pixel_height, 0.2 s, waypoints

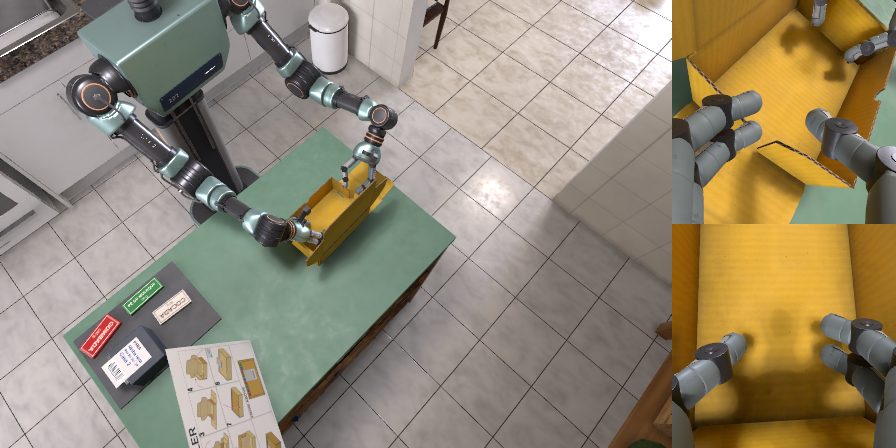R -84 1191 516, 45 81 37, 74 -10 -66, 50, tips 0 -35 146, 12 32 147, -12 33 147. L 41 1150 649, -40 61 -68, -91 -38 20, 29, tips 0 24 146, 12 -23 146, -12 -23 147. Base. Camera 1251, -1 91 41, 100 1 0

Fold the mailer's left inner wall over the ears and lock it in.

R316231022500500500501t500500500i500499499m500500500 L357181096511487511501t500500500i500500500m500501500 B500500500
